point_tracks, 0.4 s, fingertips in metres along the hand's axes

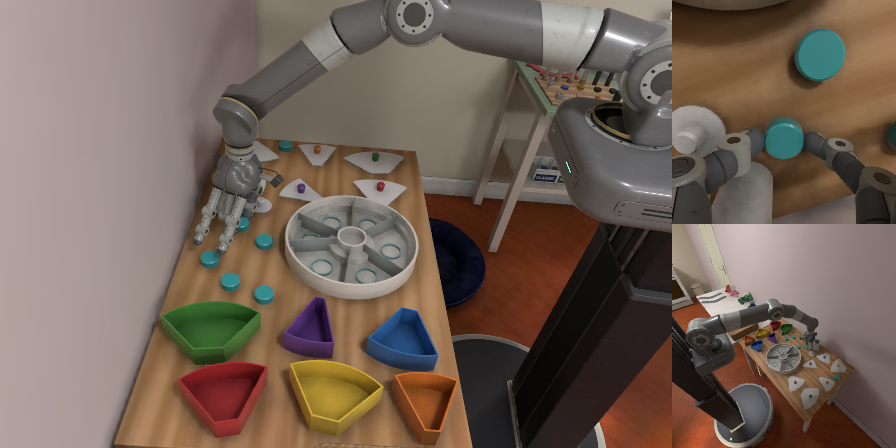R -223 -12 1198, -11 78 62, -41 53 -74, 36, tips 0 -31 176, 30 122 159, 0 29 178, -30 122 159. Camera 812, 9 -76 -65
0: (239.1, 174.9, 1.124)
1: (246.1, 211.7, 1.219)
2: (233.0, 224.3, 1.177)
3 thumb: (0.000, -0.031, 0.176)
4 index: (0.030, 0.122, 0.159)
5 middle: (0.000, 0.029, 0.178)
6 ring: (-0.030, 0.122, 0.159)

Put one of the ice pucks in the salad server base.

0: (239.9, 171.9, 1.118)
1: (245.1, 210.7, 1.208)
2: (235.4, 219.9, 1.177)
3 thumb: (0.000, -0.030, 0.175)
4 index: (0.030, 0.119, 0.161)
5 middle: (0.000, 0.024, 0.177)
6 ring: (-0.030, 0.119, 0.161)
